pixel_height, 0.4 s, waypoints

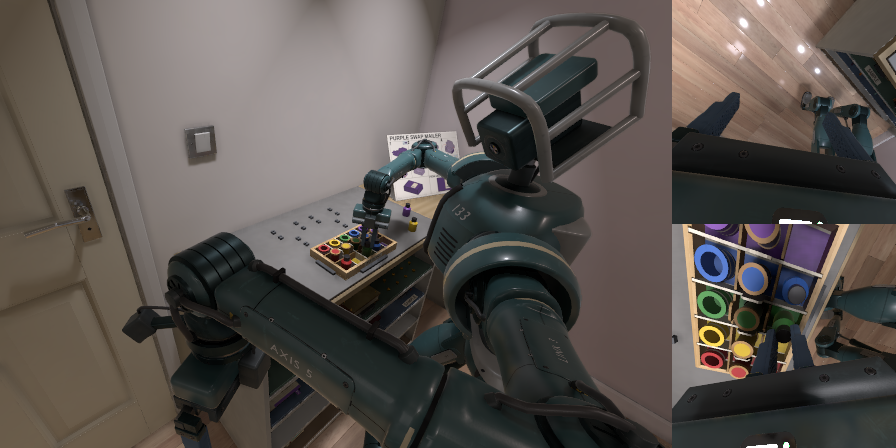R 147 569 859, 1 100 0, 97 0 -25, 18. L -95 404 228, 0 100 0, 28 0 96, 110. Base. Camera 650, 4 51 86, 100 -8 0

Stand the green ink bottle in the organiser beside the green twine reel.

R366243073500500500515 B500500500
